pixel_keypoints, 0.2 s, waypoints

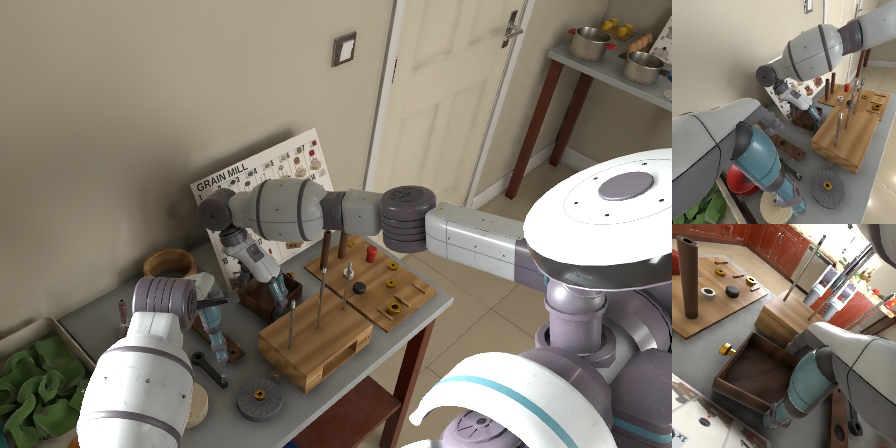R -186 176 1594, -11 75 65, 80 46 -40, 104, tips 21 -2 154, 30 122 155, 6 122 154. L -228 195 1246, 20 69 69, 23 66 -72, 119, tips 21 14 152, 30 -130 154, 6 -130 154. Base. Camera 1992, 11 -75 -65

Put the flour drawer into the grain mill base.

R426543491408579490441613494t502542499i499470502m500484500 L360591500 B500500500
